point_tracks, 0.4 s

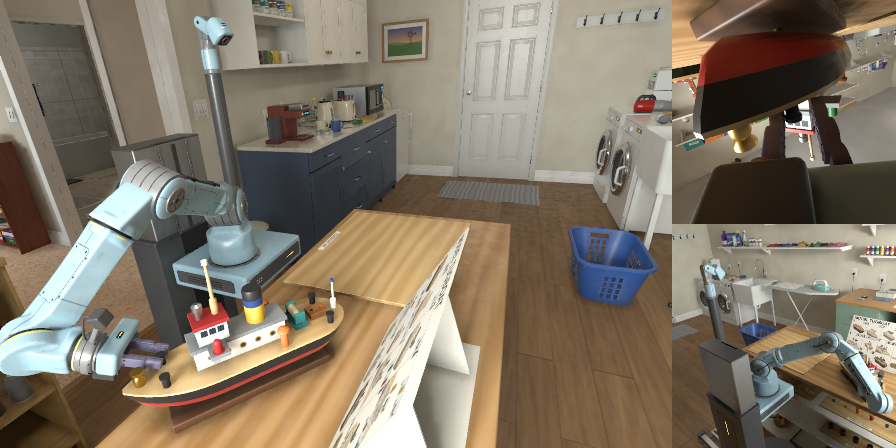R -314 238 650, 96 21 19, -10 -38 92, 25. Base. Camera 1390, -6 -92 -39
0: (79.9, 349.7, 0.628)
1: (150.3, 369.1, 0.630)
2: (159.3, 350.5, 0.671)
base: (0.000, 0.000, 0.000)

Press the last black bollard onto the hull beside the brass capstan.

0: (64.5, 338.3, 0.616)
1: (136.3, 357.9, 0.618)
2: (146.3, 339.7, 0.659)
